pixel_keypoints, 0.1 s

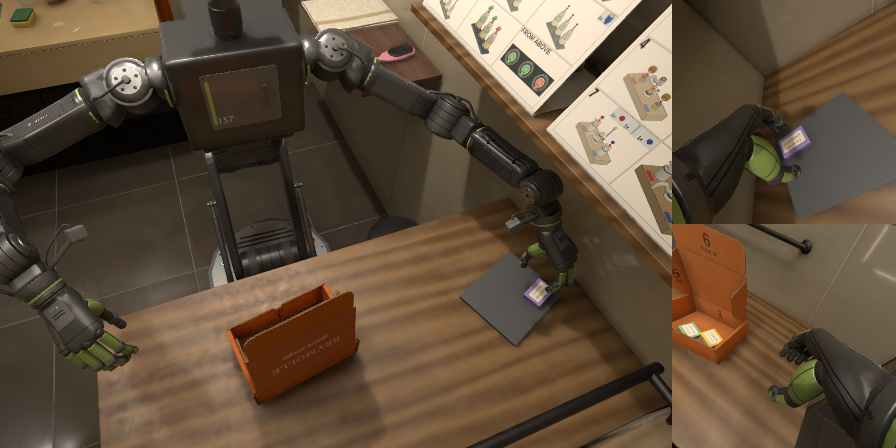R -382 204 757, 33 50 80, 55 59 -59, 50, tips 15 14 124, 21 79 125, 4 79 125, -12 80 122, -27 81 109. L 466 117 969, -5 60 80, -63 -64 44, 60, tips 15 -9 125, 23 -84 125, 7 -84 125, -10 -40 66, -21 -39 60. Base. Camera 1734, 3 -59 -81

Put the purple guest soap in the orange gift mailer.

R233636500284648498294689502t500500500i501500500m500501500r500500500l500500500 L735538496695564495722595499t501500499i500500500m500500500r500500500l500500500 B500500500
